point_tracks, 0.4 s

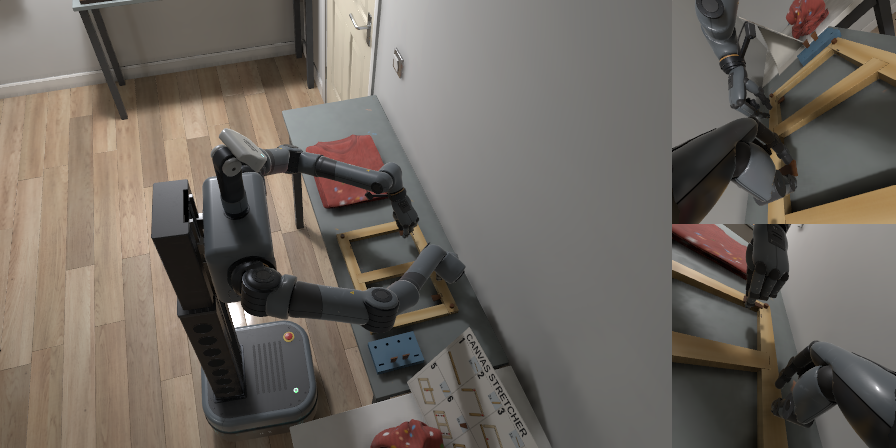R 347 165 1803, -1 60 80, 27 -77 58, 5, tips 16 31 124, 25 61 125, 6 44 75, -13 40 67. L 239 25 1897, 11 57 81, -51 -67 54, 5, tips 17 -31 123, 25 -61 125, 6 -45 63, -14 -43 56. Base. Camera 1575, 2 -61 -79
0: (444.9, 252.2, 1.707)
1: (438.2, 275.4, 1.795)
2: (439.3, 269.3, 1.810)
3: (0.016, 0.031, 0.124)
4: (0.025, 0.061, 0.125)
5: (0.006, 0.044, 0.075)
6: (-0.013, 0.040, 0.067)
10: (402.5, 210.0, 1.799)
11: (400.8, 227.7, 1.903)
12: (405.0, 232.6, 1.890)
13: (0.017, -0.031, 0.123)
14: (0.025, -0.061, 0.125)
15: (0.006, -0.045, 0.063)
16: (-0.014, -0.043, 0.056)
base: (0.000, 0.000, 0.000)

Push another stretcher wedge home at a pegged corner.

0: (445.0, 252.3, 1.707)
1: (438.2, 275.5, 1.795)
2: (439.4, 269.3, 1.810)
3: (0.016, 0.032, 0.124)
4: (0.024, 0.061, 0.125)
5: (0.006, 0.044, 0.074)
10: (401.2, 214.2, 1.820)
11: (400.4, 232.0, 1.923)
12: (403.5, 235.9, 1.912)
13: (0.020, -0.041, 0.120)
14: (0.024, -0.050, 0.121)
